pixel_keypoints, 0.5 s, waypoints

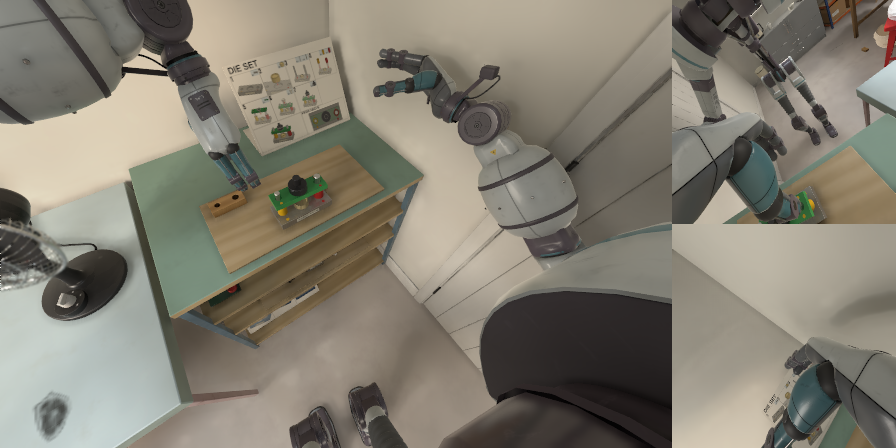R 111 -352 572, -98 -14 11, 18 -85 49, 119, tips 21 -14 152, 30 130 154, 6 130 155. L -214 -120 524, 2 39 92, -56 -76 33, 70, tips 21 -13 153, 30 -103 155, 5 -104 155. Base. Camera 653, 0 -55 -84

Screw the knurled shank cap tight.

done
